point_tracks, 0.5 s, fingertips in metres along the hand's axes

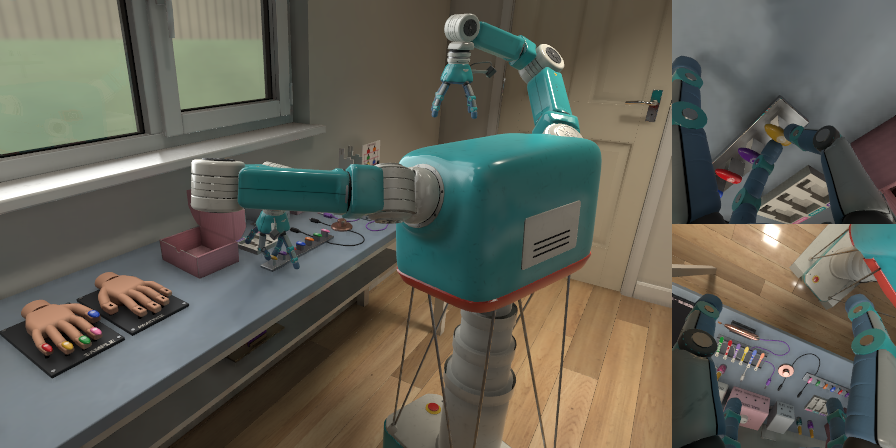R 328 -315 1286, -1 93 38, -82 21 -53, 126, tips 0 -73 123, 72 0 123, 0 72 123, -72 0 123. L -169 79 1199, -11 89 44, -59 30 -75, 7, tips 0 9 124, 86 0 116, 0 -11 124, -85 0 117. Base. Camera 560, 0 -93 -37
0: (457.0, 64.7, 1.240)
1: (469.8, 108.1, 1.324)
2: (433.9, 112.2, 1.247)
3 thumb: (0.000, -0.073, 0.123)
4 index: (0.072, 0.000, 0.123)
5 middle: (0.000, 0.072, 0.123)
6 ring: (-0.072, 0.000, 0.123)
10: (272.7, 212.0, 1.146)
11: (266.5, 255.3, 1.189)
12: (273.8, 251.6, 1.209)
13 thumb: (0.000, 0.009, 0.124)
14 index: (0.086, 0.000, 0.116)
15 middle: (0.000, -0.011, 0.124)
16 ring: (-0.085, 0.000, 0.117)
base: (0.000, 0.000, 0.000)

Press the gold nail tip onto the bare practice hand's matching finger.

0: (457.0, 64.7, 1.240)
1: (469.9, 108.1, 1.324)
2: (433.9, 112.2, 1.247)
10: (277.3, 187.5, 1.122)
11: (271.8, 232.1, 1.168)
12: (277.2, 229.7, 1.183)
13 thumb: (0.000, 0.003, 0.122)
14 index: (0.090, 0.000, 0.114)
15 middle: (0.000, -0.004, 0.121)
16 ring: (-0.089, 0.000, 0.113)
